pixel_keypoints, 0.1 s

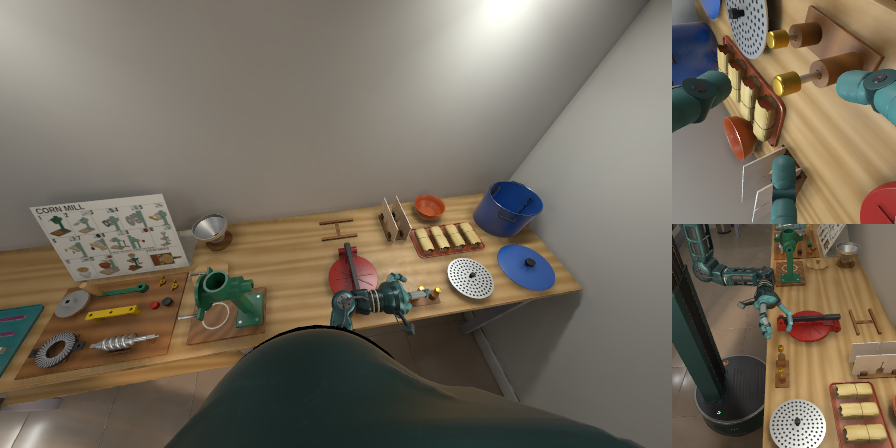R 239 215 704, 74 7 67, -66 26 71, 76, tips 0 -47 152, 40 23 152, -40 23 153. Base. Camera 823, 0 -62 -78

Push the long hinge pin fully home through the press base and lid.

R555613502594603488564603503i500500500m500501500 B500500500
